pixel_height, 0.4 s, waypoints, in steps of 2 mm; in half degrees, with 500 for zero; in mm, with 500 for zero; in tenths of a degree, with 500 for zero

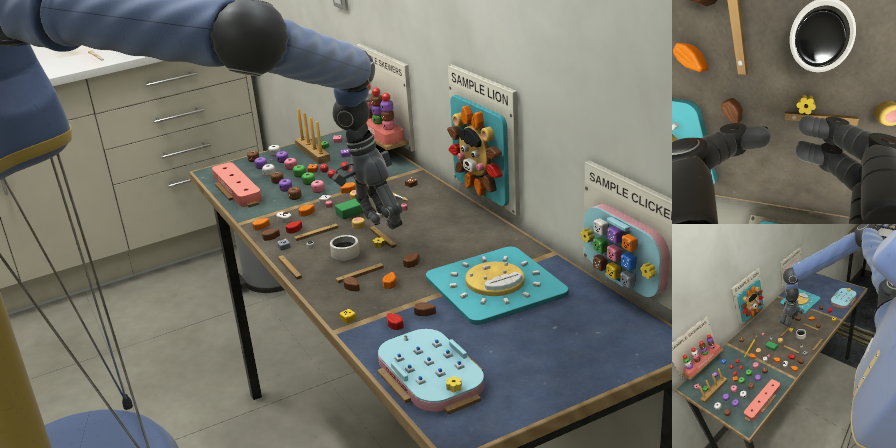R 13 873 1709, 20 98 -5, -38 13 92, 28, tips 0 -26 159, 15 24 160, -15 24 160. Base. Camera 1735, -5 45 89, 99 11 0

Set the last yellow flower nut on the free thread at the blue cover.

R388235414499502498501t500499500i500499500m500500500 B500500500
